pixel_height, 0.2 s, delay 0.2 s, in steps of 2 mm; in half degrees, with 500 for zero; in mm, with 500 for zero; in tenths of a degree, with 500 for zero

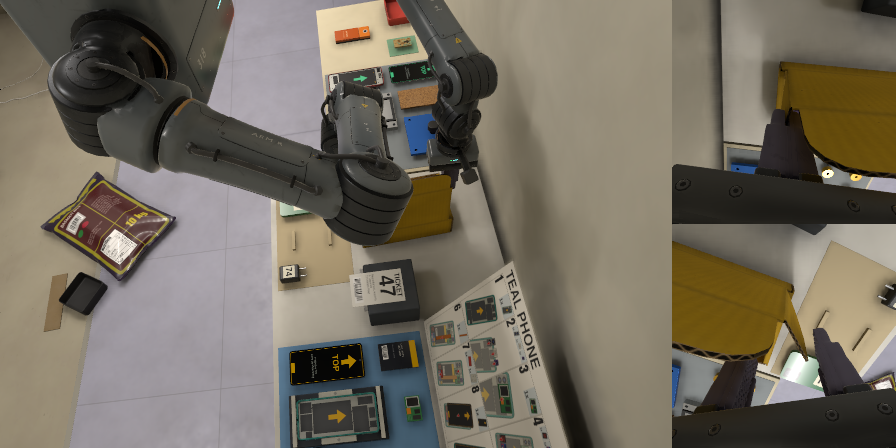R -79 914 611, 2 100 0, -79 2 -61, 56. L 129 913 634, 0 100 0, -100 0 -5, 2. Base. Camera 1868, -11 85 51, 99 13 0

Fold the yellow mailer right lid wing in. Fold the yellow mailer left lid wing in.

R353187474495441478500 L448180477500501500501 B500500500
